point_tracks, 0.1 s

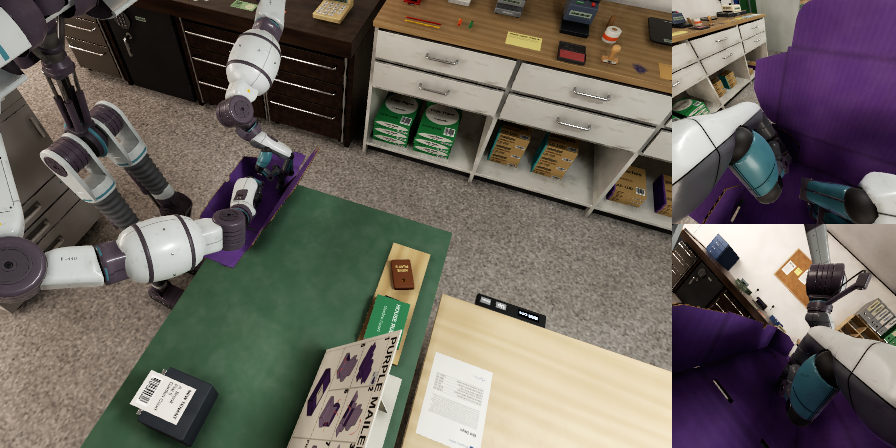R -237 -74 1312, 23 12 97, 1 -99 12, 0, tips 29 55 100, 26 58 153, 9 54 93. L -178 -123 1332, -3 91 42, -95 11 -30, 0, tips 30 -54 100, 26 -60 154, 8 -55 93. Base. Camera 1879, 3 -59 -81
0: (239.9, 191.3, 1.196)
1: (257.3, 202.0, 1.311)
2: (257.5, 195.5, 1.313)
3: (0.029, 0.055, 0.100)
4: (0.026, 0.058, 0.153)
5: (0.009, 0.054, 0.093)
10: (276.4, 145.5, 1.282)
11: (274.3, 183.7, 1.329)
12: (280.7, 183.2, 1.335)
13: (0.030, -0.054, 0.100)
14: (0.026, -0.060, 0.154)
15: (0.008, -0.055, 0.093)
base: (0.000, 0.000, 0.000)

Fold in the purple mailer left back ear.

0: (240.4, 192.2, 1.202)
1: (257.6, 203.1, 1.316)
2: (257.8, 196.6, 1.319)
3: (0.030, 0.055, 0.100)
4: (0.027, 0.050, 0.150)
5: (0.008, 0.055, 0.094)
10: (276.8, 145.6, 1.284)
11: (274.8, 183.8, 1.332)
12: (281.2, 183.2, 1.338)
13: (0.030, -0.055, 0.099)
14: (0.025, -0.060, 0.154)
